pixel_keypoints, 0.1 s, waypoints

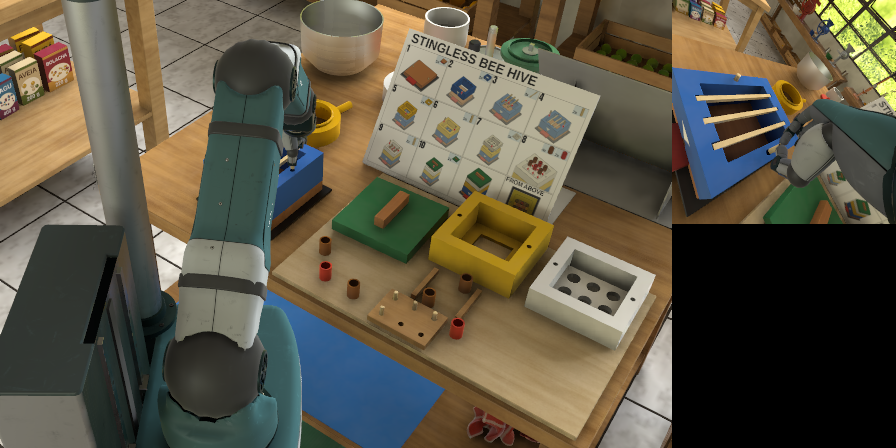R -79 -125 1543, -2 74 67, 10 -67 74, 0, tips 18 36 106, 19 54 108, 7 45 65. Base. Camera 1053, 4 -75 -66

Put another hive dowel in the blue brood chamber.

R456329502457413501459400504t501504498i500497498m500500500 B499500499
